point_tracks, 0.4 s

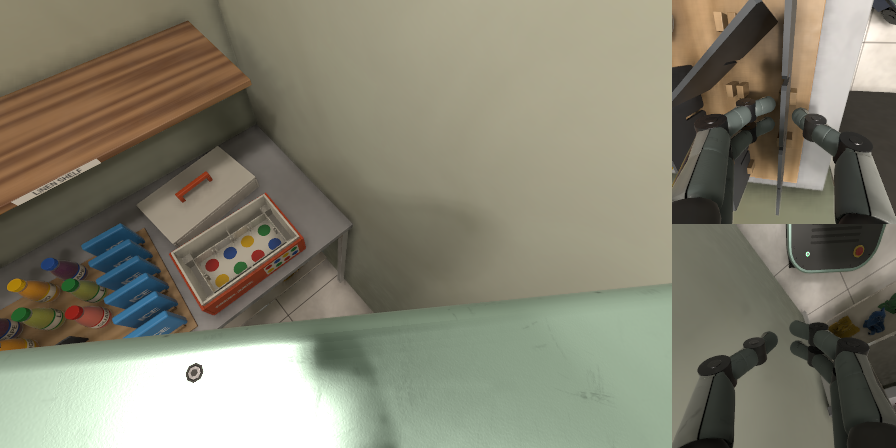R 224 286 787, -2 31 95, -99 9 -5, 12, tips 0 -15 146, 12 14 147, -12 14 147. L -661 419 729, -7 36 93, 61 75 -25, 17, tips 0 17 145, 12 -17 146, -12 -17 146. Base. Camera 1686, 0 -44 -90
0: (431.7, 329.5, 0.673)
1: (422.6, 326.8, 0.788)
2: (411.2, 328.1, 0.786)
3: (0.000, -0.015, 0.146)
4: (0.012, 0.014, 0.147)
5: (-0.012, 0.014, 0.147)
10: (30.3, 397.9, 0.617)
11: (76.5, 394.9, 0.724)
12: (71.0, 382.0, 0.733)
13: (0.000, 0.017, 0.145)
14: (0.012, -0.017, 0.146)
15: (-0.012, -0.017, 0.146)
base: (0.000, 0.000, 0.000)

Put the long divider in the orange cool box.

0: (431.7, 329.3, 0.673)
1: (422.5, 326.7, 0.788)
2: (411.1, 328.0, 0.787)
10: (32.4, 397.8, 0.621)
11: (76.8, 392.0, 0.730)
12: (73.6, 384.6, 0.735)
13: (0.000, 0.006, 0.141)
14: (0.012, -0.007, 0.144)
15: (-0.012, -0.008, 0.144)
